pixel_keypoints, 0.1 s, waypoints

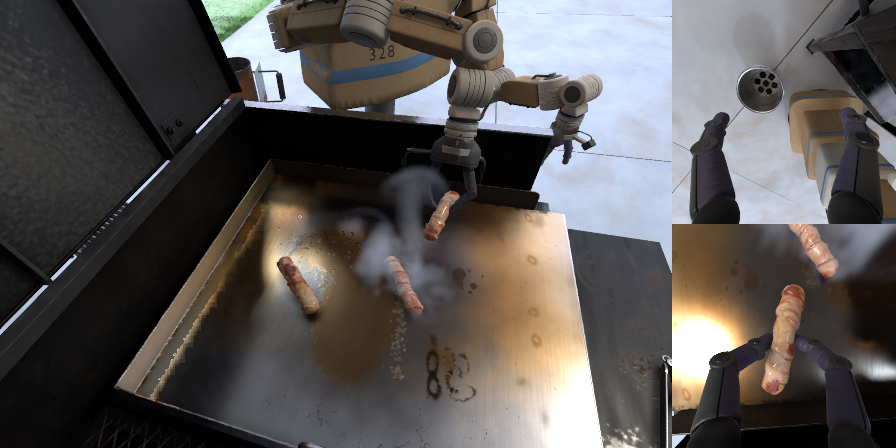R 223 -34 780, -9 91 40, -92 -23 31, 17, tips 0 -18 146, 0 15 146. L 606 -158 1073, 6 70 72, -88 38 -29, 126, tips 0 75 146, 0 -74 147. Camera 806, -6 -70 -71

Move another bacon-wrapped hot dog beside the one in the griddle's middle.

R618389499612477499598472496t500501500i500499500 L725362500
